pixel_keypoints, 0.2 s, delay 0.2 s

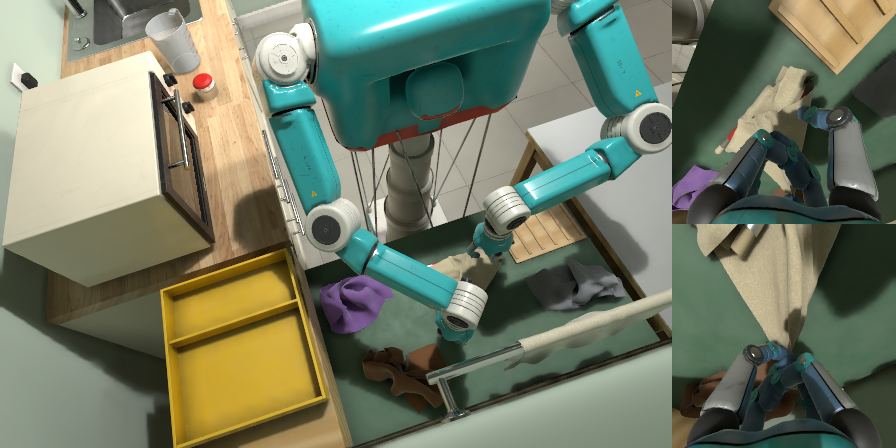R 269 249 936, 14 46 88, 42 78 -47, 0, tips 0 -4 120, -17 0 78, 0 9 122, 11 0 101. L 365 69 981, 14 46 88, 97 -23 -3, 35, tips 0 28 123, -18 0 77, 0 -20 123, 11 0 98. Base. Camera 1773, -14 -46 -88

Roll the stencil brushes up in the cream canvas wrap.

R620638500t500507495i500500501m500491496r503500497 L652512503653544501633545505t500500500i500500502m500500500r504500495 B500500500
